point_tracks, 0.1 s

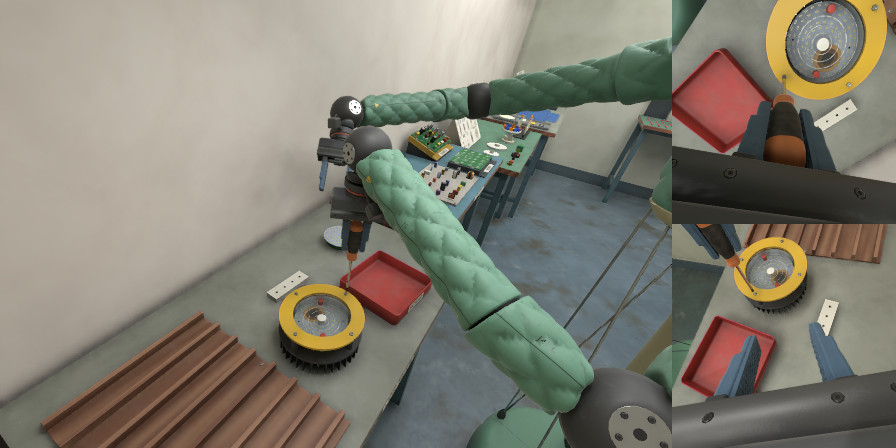R -5 -92 879, -16 96 -22, -99 -15 6, 50. L 37 43 741, -10 84 53, -100 -9 -3, 27. Base. Camera 658, 9 -84 -53
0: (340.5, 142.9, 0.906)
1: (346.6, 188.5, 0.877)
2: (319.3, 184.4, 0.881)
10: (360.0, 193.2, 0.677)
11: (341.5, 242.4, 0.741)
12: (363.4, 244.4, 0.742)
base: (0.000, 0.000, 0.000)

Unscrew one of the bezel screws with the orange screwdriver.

0: (340.5, 143.0, 0.905)
1: (346.6, 188.6, 0.877)
2: (319.2, 184.5, 0.881)
10: (359.8, 192.5, 0.677)
11: (348.1, 241.2, 0.744)
12: (356.6, 244.5, 0.737)
